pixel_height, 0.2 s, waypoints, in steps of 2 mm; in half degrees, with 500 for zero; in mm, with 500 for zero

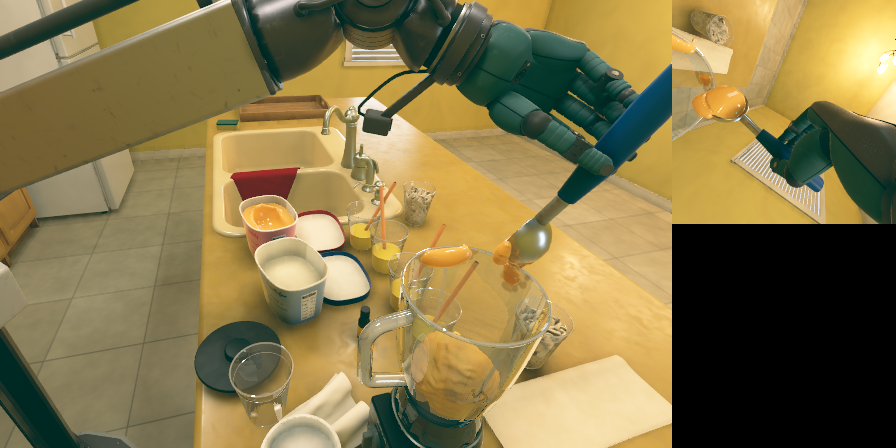R 220 111 284, 55 37 -75, 76 16 63, 17, tips 15 29 122, 21 61 122, 4 60 123, -12 58 120, -27 56 107. Camera 1480, 2 54 84, 100 -3 0

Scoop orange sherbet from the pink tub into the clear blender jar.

R579171683500500500485t500534484i500481493m501491496r500490496l500500500
